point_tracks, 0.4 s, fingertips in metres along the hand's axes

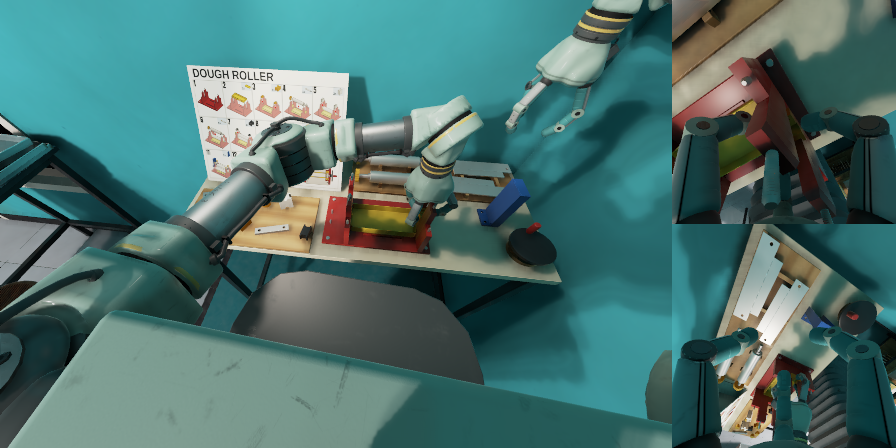R 417 -221 489, 0 56 83, -12 82 -56, 66, tips 0 -41 146, 35 21 147, -35 20 147. L 210 -24 561, 10 56 82, 98 6 -17, 34, tips 0 29 133, 19 -13 131, -19 -13 131. Base. Camera 510, 0 -56 -83
0: (575.1, 56.9, 0.389)
1: (519.7, 110.9, 0.512)
2: (533.6, 133.3, 0.465)
3 thumb: (0.000, -0.041, 0.146)
4 index: (0.035, 0.021, 0.147)
5 middle: (-0.035, 0.020, 0.147)
10: (430.6, 178.7, 0.462)
11: (430.2, 214.1, 0.556)
12: (407.5, 212.9, 0.565)
13 thumb: (0.000, 0.029, 0.133)
14 index: (0.019, -0.013, 0.131)
15 middle: (-0.019, -0.013, 0.131)
base: (0.000, 0.000, 0.000)

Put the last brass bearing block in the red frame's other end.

3 thumb: (0.000, -0.041, 0.147)
4 index: (0.036, 0.021, 0.147)
5 middle: (-0.036, 0.020, 0.147)
10: (439.2, 160.5, 0.423)
11: (438.1, 201.8, 0.517)
12: (411.8, 200.7, 0.526)
13 thumb: (0.000, 0.027, 0.132)
14 index: (0.023, -0.014, 0.132)
15 middle: (-0.023, -0.014, 0.132)
